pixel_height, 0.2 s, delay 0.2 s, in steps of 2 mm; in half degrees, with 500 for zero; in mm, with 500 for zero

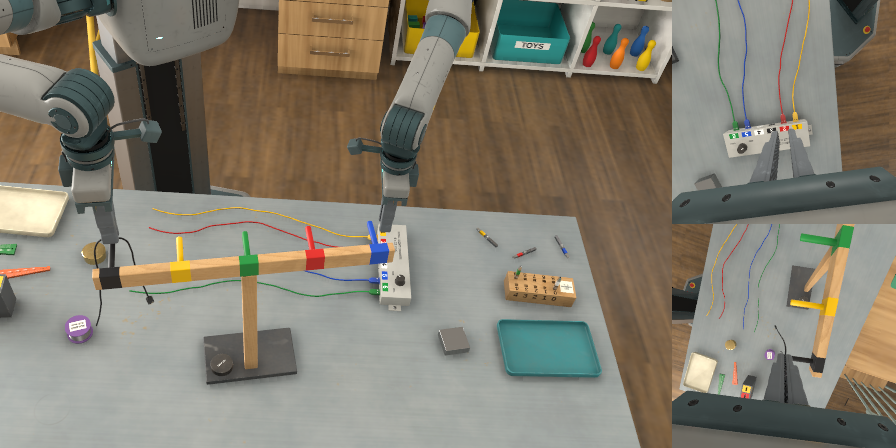R -286 879 740, 0 100 0, 17 0 -99, 2. L 190 1125 1017, 0 100 0, 2 0 100, 18. Camera 2022, 6 75 66, 100 -8 0

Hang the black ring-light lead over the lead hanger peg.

R109251568499500500498 L384220449500500500500
